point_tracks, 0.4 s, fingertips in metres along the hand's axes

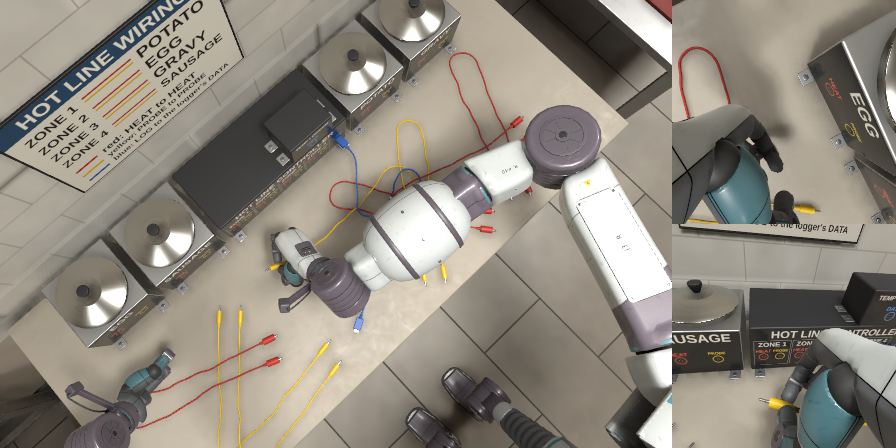R -121 90 1150, -34 35 87, -31 -92 25, 0, tips 24 45 132, 27 70 135, 9 56 79. L -360 282 1150, 55 -62 56, 39 -40 -83, 14, tips 24 -34 133, 26 -83 135, 8 -54 93. Base. Camera 1260, -2 -17 -98
0: (294.3, 247.0, 1.045)
1: (280.8, 268.5, 1.147)
2: (278.2, 259.9, 1.152)
3 thumb: (0.024, 0.045, 0.132)
4 index: (0.027, 0.070, 0.135)
5 middle: (0.009, 0.056, 0.079)
10: (128.2, 396.1, 1.083)
11: (171.5, 350.5, 1.136)
12: (169.6, 353.5, 1.164)
13 thumb: (0.024, -0.034, 0.133)
14 index: (0.026, -0.083, 0.135)
15 middle: (0.008, -0.054, 0.093)
base: (0.000, 0.000, 0.000)

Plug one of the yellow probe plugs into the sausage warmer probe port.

0: (271.6, 258.4, 1.029)
1: (255.4, 275.0, 1.132)
2: (257.2, 266.2, 1.139)
3 thumb: (0.027, 0.063, 0.123)
4 index: (0.031, 0.053, 0.125)
10: (128.4, 396.2, 1.083)
11: (171.7, 350.5, 1.136)
12: (169.7, 353.6, 1.164)
14 index: (0.025, -0.082, 0.135)
